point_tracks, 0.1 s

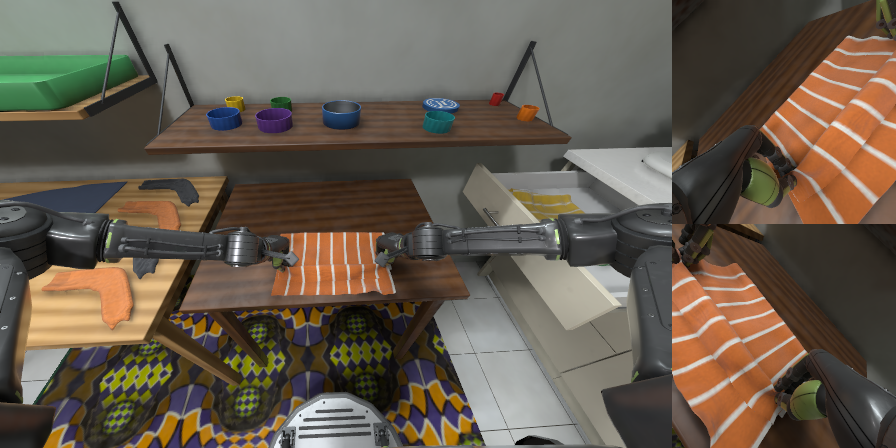R 143 117 674, 0 71 70, -39 -65 66, 0, tips 15 44 124, 23 53 127, 4 52 126, -13 47 122, -28 49 109. L -156 121 669, 0 71 70, -23 68 -69, 0, tips 17 -33 124, 21 -46 124, 8 -48 126, -13 -47 122, -28 -49 109. Base. Head -2 45. Camera 1335, 0 -71 -71
0: (389.1, 234.9, 0.590)
1: (384.3, 264.4, 0.668)
2: (380.8, 259.3, 0.681)
3: (0.015, 0.044, 0.124)
4: (0.023, 0.053, 0.127)
5: (0.004, 0.052, 0.126)
6: (-0.013, 0.047, 0.122)
7: (-0.028, 0.049, 0.109)
10: (275.0, 236.7, 0.585)
11: (281.4, 266.3, 0.662)
12: (284.0, 260.9, 0.676)
13: (0.017, -0.033, 0.124)
14: (0.021, -0.046, 0.124)
15: (0.008, -0.048, 0.126)
16: (-0.013, -0.047, 0.122)
17: (-0.028, -0.049, 0.109)
base: (0.000, 0.000, 0.000)
head: (-0.034, 0.786)

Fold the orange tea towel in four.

0: (389.1, 235.4, 0.591)
1: (384.3, 264.8, 0.668)
2: (380.8, 259.8, 0.682)
3: (0.019, 0.074, 0.107)
4: (0.019, 0.033, 0.117)
5: (0.005, 0.041, 0.120)
7: (-0.028, 0.050, 0.109)
10: (274.9, 236.9, 0.585)
11: (281.4, 266.4, 0.663)
12: (284.0, 261.0, 0.676)
13: (0.019, -0.063, 0.111)
14: (0.018, -0.029, 0.116)
15: (0.005, -0.039, 0.120)
